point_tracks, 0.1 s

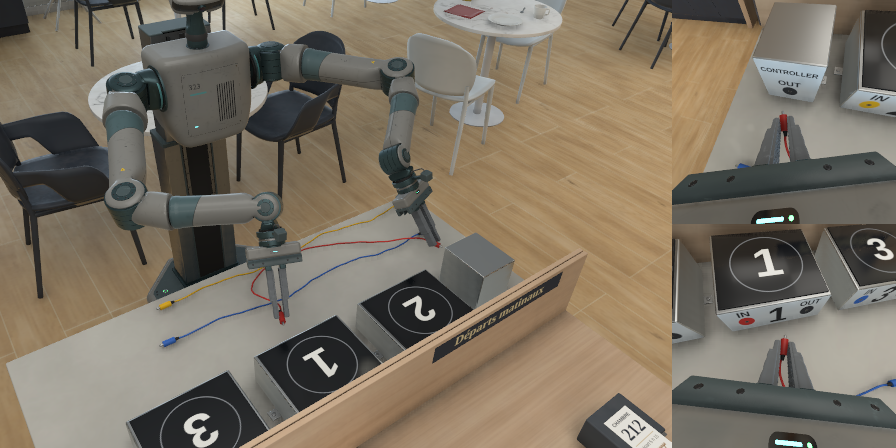R -133 214 1426, 12 99 8, -97 13 -21, 13. L 276 45 1667, 45 85 27, -55 50 -66, 13. Base. Camera 1128, 3 -79 -62
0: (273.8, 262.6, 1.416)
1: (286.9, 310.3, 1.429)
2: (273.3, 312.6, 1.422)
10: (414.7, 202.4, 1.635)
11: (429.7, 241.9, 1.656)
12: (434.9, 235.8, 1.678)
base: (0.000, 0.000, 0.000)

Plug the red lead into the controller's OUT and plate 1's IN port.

0: (287.0, 266.5, 1.427)
1: (303.1, 311.9, 1.444)
2: (295.6, 314.6, 1.437)
10: (424.5, 206.5, 1.644)
11: (436.7, 246.8, 1.661)
12: (441.1, 243.8, 1.672)
